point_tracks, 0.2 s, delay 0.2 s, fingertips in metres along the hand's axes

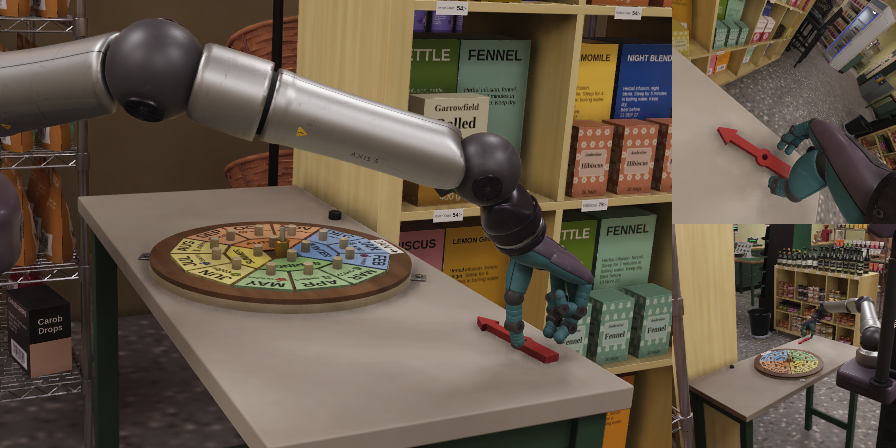R 236 127 1145, -5 96 26, 86 -9 50, 41, tips 15 18 125, 24 73 126, 6 74 125, -10 40 66, -21 39 59. Base. Camera 437, 5 -96 -26
0: (547.2, 233.1, 1.114)
1: (516.8, 335.6, 1.130)
2: (556.2, 327.9, 1.160)
3 thumb: (0.015, 0.018, 0.125)
4 index: (0.024, 0.073, 0.126)
5 middle: (0.006, 0.074, 0.125)
6 ring: (-0.010, 0.040, 0.066)
7 little: (-0.021, 0.039, 0.059)
base: (0.000, 0.000, 0.000)

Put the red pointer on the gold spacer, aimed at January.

0: (546.0, 245.1, 1.117)
1: (520.6, 346.1, 1.137)
2: (550.2, 340.1, 1.160)
3 thumb: (0.015, 0.025, 0.125)
4 index: (0.024, 0.064, 0.126)
5 middle: (0.006, 0.066, 0.125)
6 ring: (-0.010, 0.041, 0.066)
7 little: (-0.021, 0.040, 0.058)
